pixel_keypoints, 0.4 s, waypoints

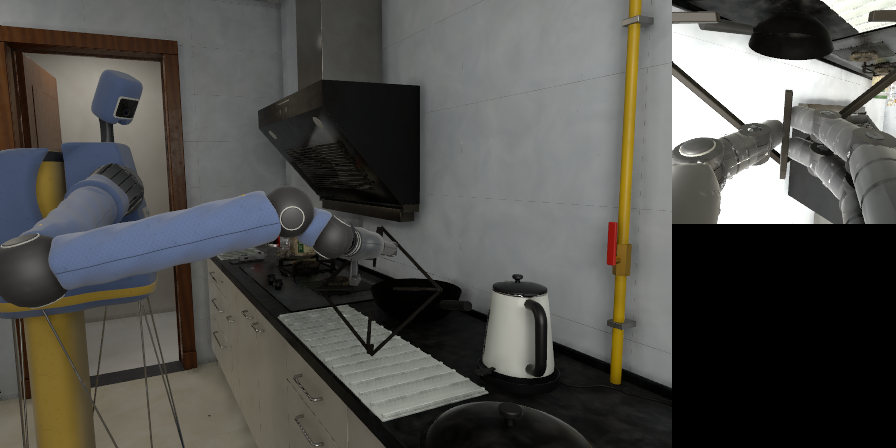R 93 60 1075, 38 14 91, -92 -2 39, 0, tips 0 -10 176, 15 12 178, -15 12 177. Base. Camera 496, -2 -99 -12

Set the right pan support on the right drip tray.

R506514643526523630519522629t500524487i500480491m500482492 B500500500
